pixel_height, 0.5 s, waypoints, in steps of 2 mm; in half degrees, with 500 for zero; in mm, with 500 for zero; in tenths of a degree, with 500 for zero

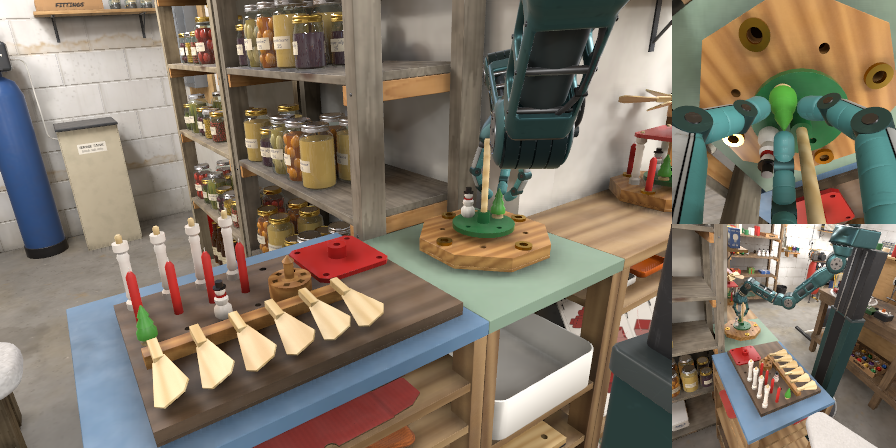R 307 306 908, -4 100 -2, -47 -4 -88, 27, tips 0 -22 152, 19 11 152, -19 11 152. Base. Camera 1213, -2 36 93, 100 6 0

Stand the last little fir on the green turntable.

R498154489499496500501i500500500m500500500 B500500500
